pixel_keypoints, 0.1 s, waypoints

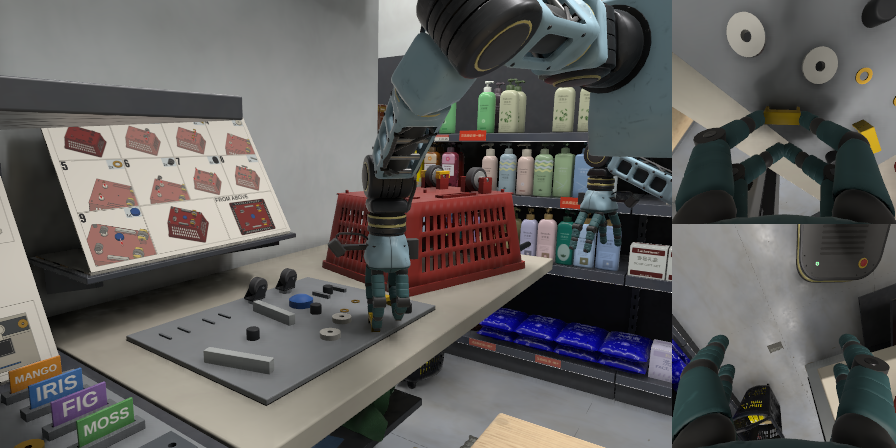R 650 47 1240, 0 99 17, -85 9 -51, 112, tips 19 -66 131, 19 66 131, -19 66 131, -19 -66 131. L 80 145 789, 1 99 17, -7 -17 98, 30, tips 18 21 130, 19 -25 131, -19 -5 125, -19 5 124. Base. Camera 303, 0 -99 -17

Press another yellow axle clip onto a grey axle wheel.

R761456500772523500741531500 L549505506547610497550620515t501470486i500545474m500523486r500479486 B500500500
